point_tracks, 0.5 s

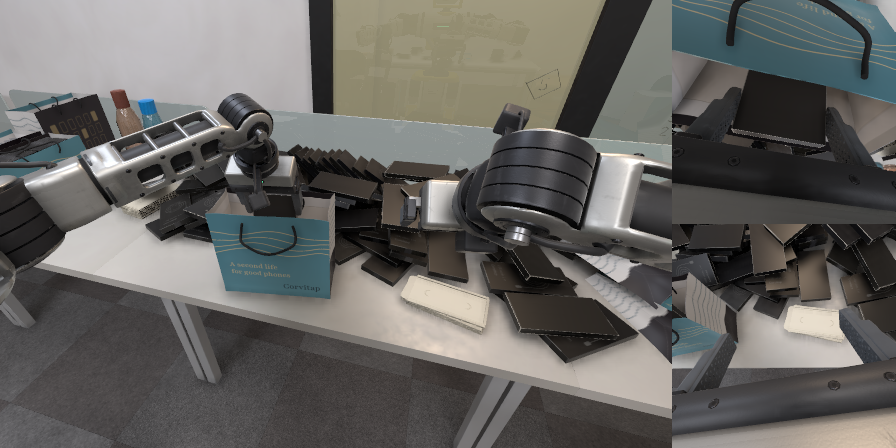R 154 -4 431, 8 11 99, 99 6 -9, 110. L -121 -33 632, 3 53 84, -100 -5 7, 86. Camera 525, 0 -82 -58
0: (484.0, 204.4, 0.313)
1: (401.1, 217.0, 0.437)
2: (500.6, 222.7, 0.426)
10: (258.9, 163.8, 0.531)
11: (246.6, 204.8, 0.636)
12: (299.9, 207.2, 0.628)

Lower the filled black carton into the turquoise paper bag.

0: (484.2, 204.5, 0.312)
1: (401.1, 217.2, 0.437)
2: (500.9, 222.6, 0.425)
10: (262.6, 180.1, 0.555)
11: (251.0, 219.0, 0.658)
12: (300.2, 221.3, 0.650)
